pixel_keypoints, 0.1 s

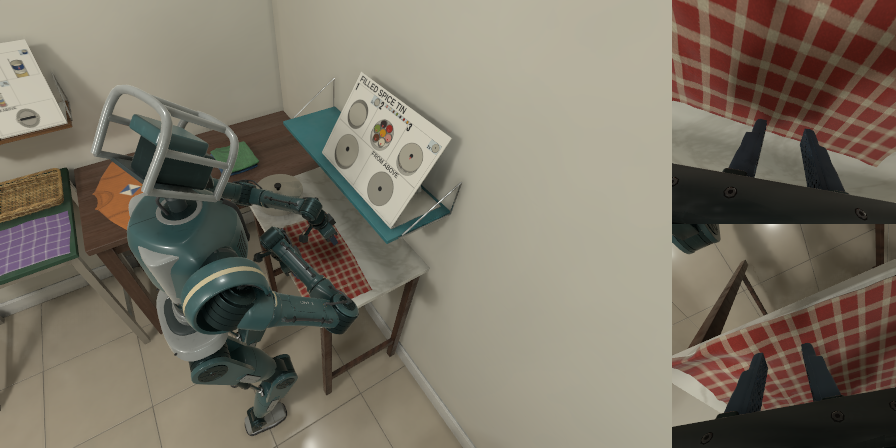R -135 159 1237, 26 55 80, -34 -72 61, 37. L -18 53 1345, 31 49 82, -55 -61 57, 37. Base. Camera 1084, 1 -67 -74

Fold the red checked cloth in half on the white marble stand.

R443539520459571520454553519 L490504503498518503505534502 B500500500
